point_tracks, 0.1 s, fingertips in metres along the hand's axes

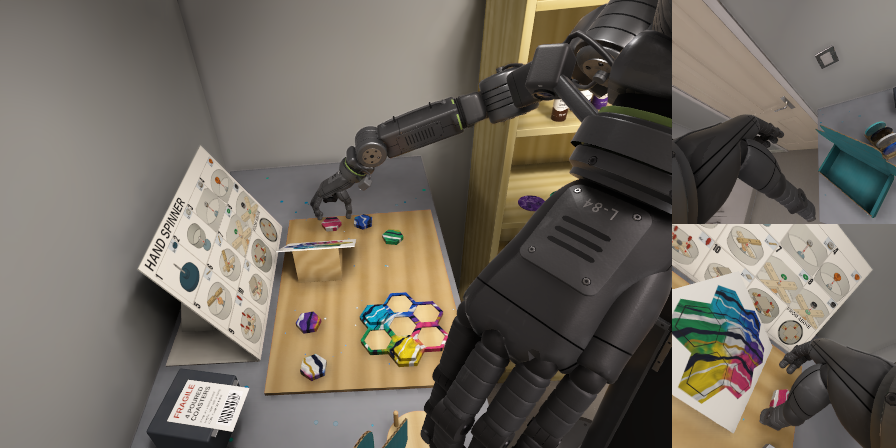R -5 -23 1112, 10 79 61, -98 -1 17, 56, tips 13 5 105, 20 74 105, 5 74 105, -9 33 56, -19 33 49. L 93 85 251, 10 78 61, 82 -42 40, 81, tips 13 10 103, 18 -89 104, 3 -90 105, -11 -90 102, -24 -88 86. Base. Camera 749, -10 -78 -61
0: (327.8, 171.2, 1.038)
1: (348.6, 213.6, 1.105)
2: (317.7, 213.4, 1.118)
3 thumb: (0.013, 0.005, 0.105)
4 index: (0.020, 0.074, 0.105)
5 middle: (0.005, 0.074, 0.105)
6 ring: (-0.009, 0.033, 0.056)
7 little: (-0.019, 0.033, 0.049)
10: (545.2, 199.9, 0.177)
11: (562.9, 331.9, 0.271)
12: (439.1, 434.3, 0.230)
13 thumb: (0.013, 0.010, 0.103)
14 index: (0.018, -0.089, 0.104)
15 middle: (0.003, -0.090, 0.105)
16 ring: (-0.011, -0.090, 0.102)
17 little: (-0.024, -0.088, 0.086)
base: (0.000, 0.000, 0.000)

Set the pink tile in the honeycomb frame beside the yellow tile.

0: (324.7, 170.7, 1.078)
1: (344.2, 213.8, 1.138)
2: (316.3, 209.5, 1.165)
3 thumb: (0.013, 0.005, 0.104)
4 index: (0.020, 0.073, 0.105)
7 little: (-0.018, 0.033, 0.049)
10: (545.6, 199.8, 0.177)
11: (563.1, 331.6, 0.271)
12: (439.3, 434.1, 0.231)
